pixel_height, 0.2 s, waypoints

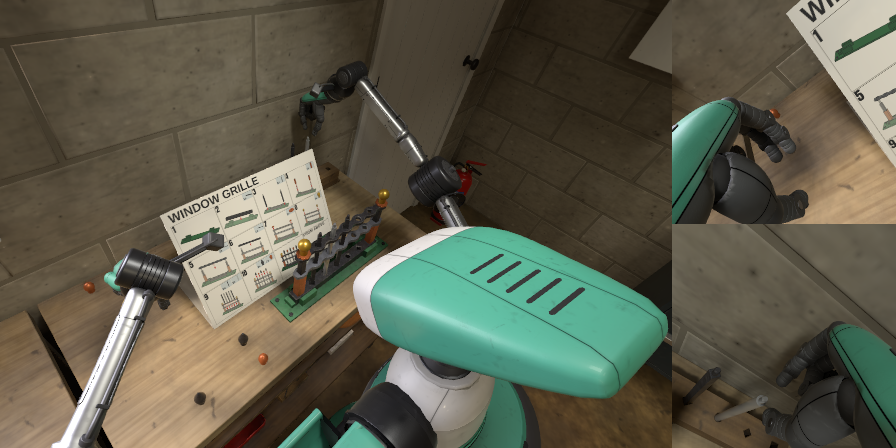R 6 556 918, 0 100 -3, -72 2 69, 12, tips 15 27 124, 15 66 126, 6 43 74, -10 40 66, -21 39 60. L -244 601 359, 1 100 1, 71 1 -71, 35, tips 15 -22 124, 24 -72 125, 6 -72 125, -10 -40 66, -22 -39 59. Base. Camera 815, 11 71 69, 99 -15 0

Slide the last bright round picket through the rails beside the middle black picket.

R308132244500500500499t500500500i500500500m500500500r500500500l500500500 L155293215500500500500t500500500i500500500m499499500r500500499l500500500 B500500500
